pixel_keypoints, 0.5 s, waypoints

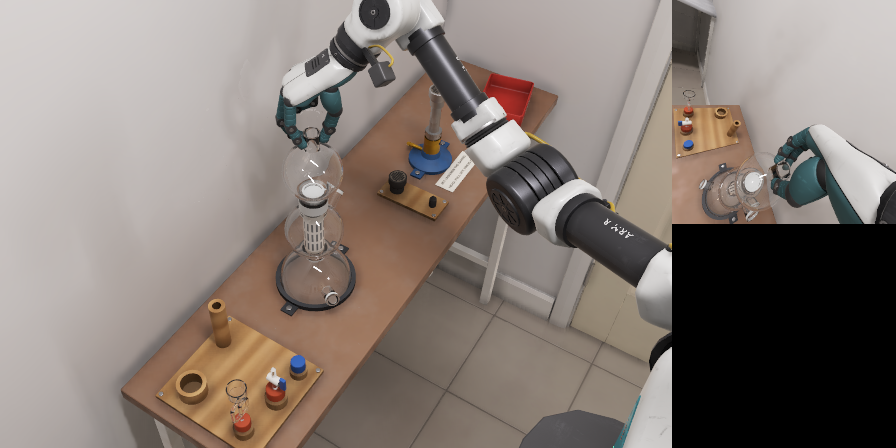R -37 -130 1138, 0 67 75, -99 8 -7, 17, tips 15 29 125, 25 61 126, 7 61 125, -10 43 56, -22 42 51. Base. Camera 1872, 0 -68 -74

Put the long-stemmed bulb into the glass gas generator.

R473278508483374507468376508t502509498i499495499m500496499r500500500l501499500 B500500500
